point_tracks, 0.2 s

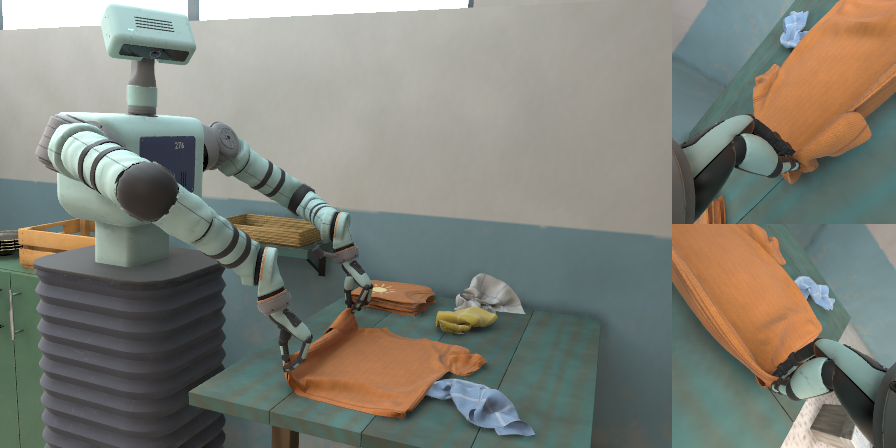R -91 272 1210, -24 95 21, 94 28 -20, 0, tips 13 36 104, 19 46 105, 3 38 105. L 41 204 1517, -22 94 24, -89 -30 36, 0, tips 14 -32 105, 18 -43 106, 4 -41 104. Base. Camera 1324, 3 -99 -16
0: (301.9, 306.5, 1.184)
1: (283.0, 361.9, 1.212)
2: (292.5, 365.2, 1.208)
3: (0.013, 0.036, 0.104)
4: (0.019, 0.046, 0.105)
5: (0.003, 0.038, 0.105)
10: (363.4, 261.0, 1.488)
11: (348.1, 305.6, 1.520)
12: (355.5, 308.4, 1.513)
13: (0.014, -0.032, 0.105)
14: (0.018, -0.043, 0.106)
15: (0.004, -0.041, 0.104)
base: (0.000, 0.000, 0.000)

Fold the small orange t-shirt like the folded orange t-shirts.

0: (309.2, 307.3, 1.177)
1: (288.3, 361.9, 1.206)
2: (297.8, 365.7, 1.202)
3: (0.018, 0.072, 0.080)
4: (0.016, 0.023, 0.092)
5: (0.006, 0.025, 0.096)
10: (372.7, 261.3, 1.477)
11: (355.2, 305.2, 1.512)
12: (362.6, 308.4, 1.505)
13: (0.018, -0.073, 0.079)
14: (0.015, -0.017, 0.090)
15: (0.004, -0.030, 0.098)
